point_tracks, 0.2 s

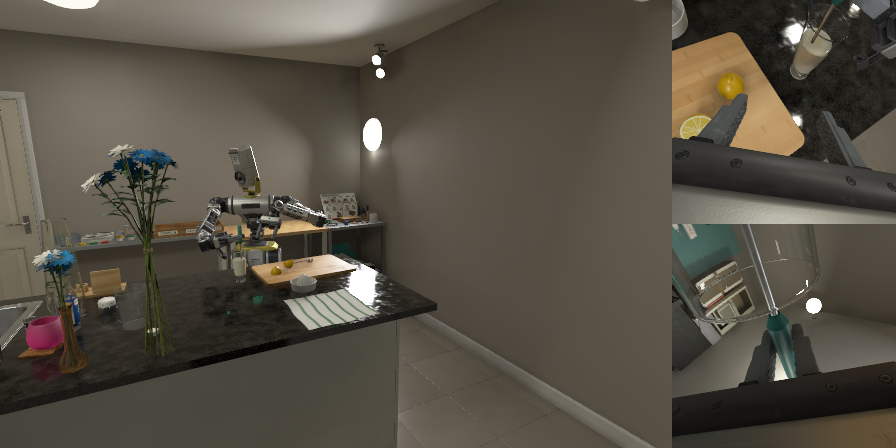R -469 63 1768, 94 -21 -27, 23 -18 96, 19. L -383 69 1936, -22 81 -54, -97 -10 24, 79. Base. Camera 608, -1 -98 -18
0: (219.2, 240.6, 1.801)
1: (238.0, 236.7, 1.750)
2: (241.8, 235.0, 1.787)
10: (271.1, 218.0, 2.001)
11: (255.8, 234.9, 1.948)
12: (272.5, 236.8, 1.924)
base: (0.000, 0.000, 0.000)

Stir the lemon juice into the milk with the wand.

0: (218.0, 240.9, 1.793)
1: (237.8, 236.6, 1.751)
2: (239.8, 235.7, 1.770)
10: (269.5, 217.6, 2.009)
11: (252.9, 233.1, 1.954)
12: (268.7, 234.8, 1.920)
